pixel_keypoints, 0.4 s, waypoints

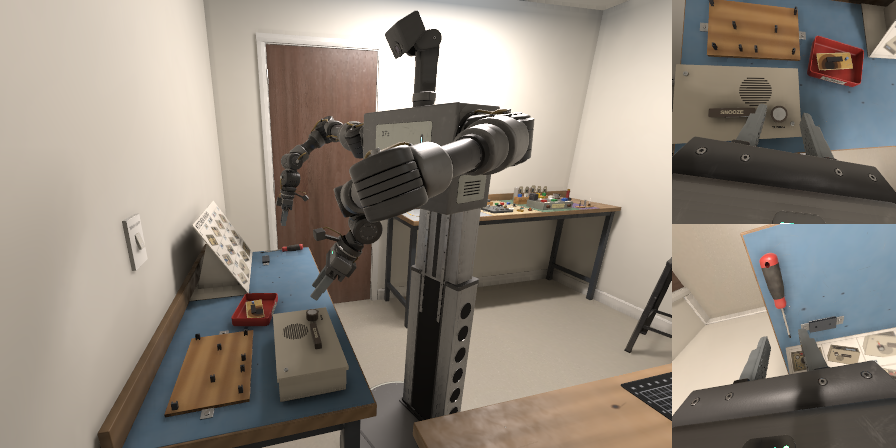R -250 -9 1415, -19 96 22, 24 26 -93, 40. L -49 168 772, -57 79 22, -1 -28 96, 48. Base. Camera 518, 0 -96 -27

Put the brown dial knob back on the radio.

R451444493446479493447484492 L514509478487557478486573476 B500500500
